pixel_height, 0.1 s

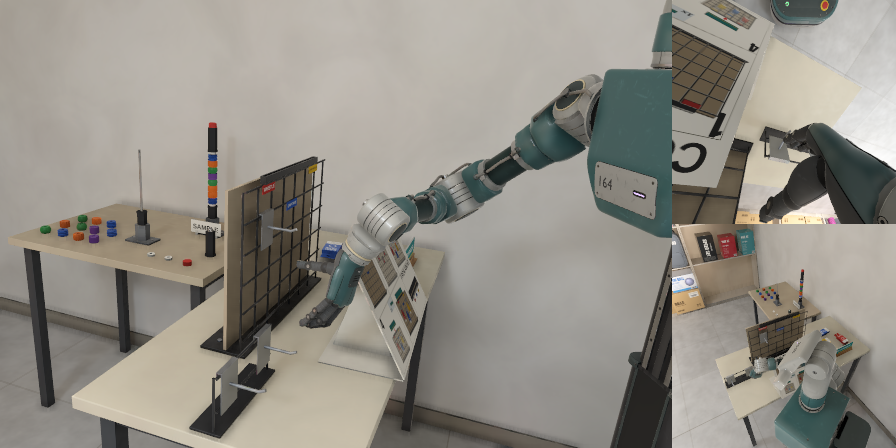R -26 423 919, -82 40 42, 23 89 -39, 94, tips 15 -8 124, 21 102 126, 4 102 125, -13 102 122, -28 100 105. Base. Camera 623, 2 29 96, 100 -7 0

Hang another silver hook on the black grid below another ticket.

R314317157511504509499t500500500i500500500m500500500r500500500l500501500 B500500500
